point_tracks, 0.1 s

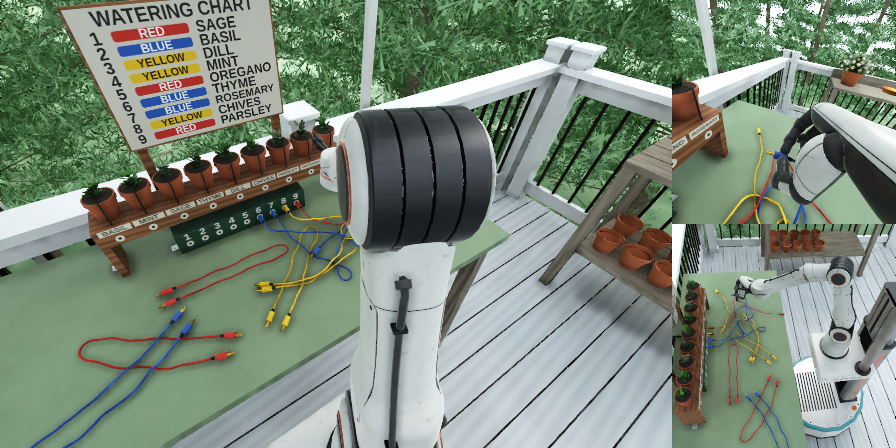R 77 -105 925, -13 34 93, 84 -47 29, 0, tips 25 52 155, 27 79 156, 10 65 89, -15 61 79, -32 60 72. Base. Head -33 44. Camera 721, 0 -72 -69
0: (371.0, 166.6, 0.813)
1: (358.4, 188.6, 0.922)
2: (363.9, 185.7, 0.928)
3: (0.025, 0.052, 0.155)
4: (0.027, 0.079, 0.156)
5: (0.010, 0.065, 0.089)
6: (-0.015, 0.061, 0.079)
7: (-0.032, 0.060, 0.072)
base: (0.000, 0.000, 0.000)
head: (-0.571, 0.766)

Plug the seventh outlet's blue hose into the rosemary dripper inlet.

0: (360.5, 158.6, 0.846)
1: (350.4, 180.0, 0.956)
2: (355.9, 177.0, 0.961)
3: (0.027, 0.075, 0.142)
4: (0.030, 0.058, 0.142)
6: (-0.014, 0.061, 0.079)
7: (-0.031, 0.060, 0.072)
